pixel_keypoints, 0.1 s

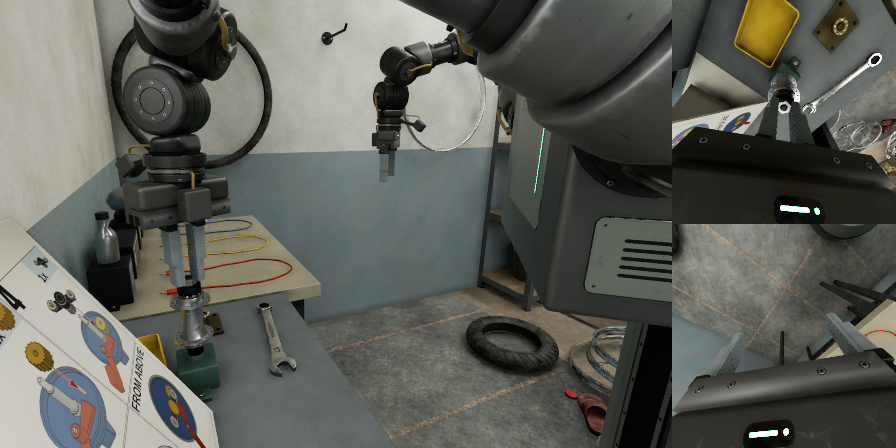R 144 -139 1045, -1 97 26, -29 25 -92, 110. L -191 63 479, -1 96 26, 64 -20 74, 16. Camera 1146, 1 -97 -26

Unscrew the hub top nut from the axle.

R552359500554421500546429500 L342433501355568493347576509
